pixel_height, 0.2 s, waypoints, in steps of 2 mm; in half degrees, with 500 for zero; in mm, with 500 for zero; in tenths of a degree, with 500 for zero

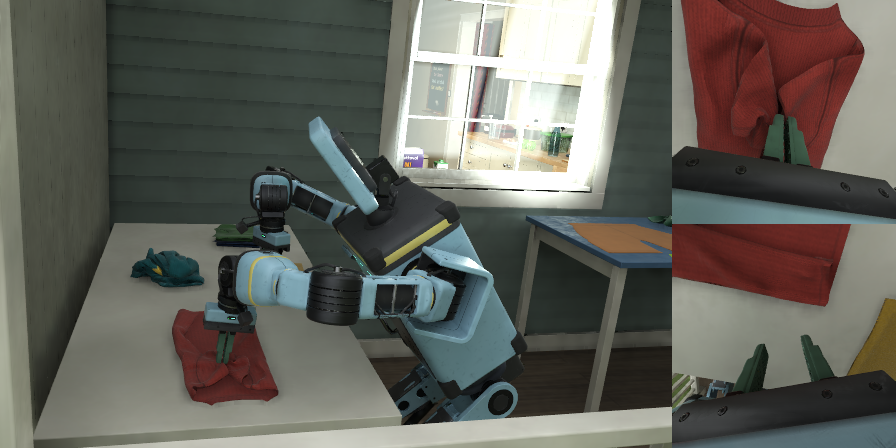R -136 572 1597, 0 100 -1, -63 1 77, 43. L -207 673 1296, -14 99 -4, -96 -14 -25, 4. Base. Camera 1514, 2 26 97, 100 -8 0

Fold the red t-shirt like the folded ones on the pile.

R269273471 L226356422500500500515 B499500500
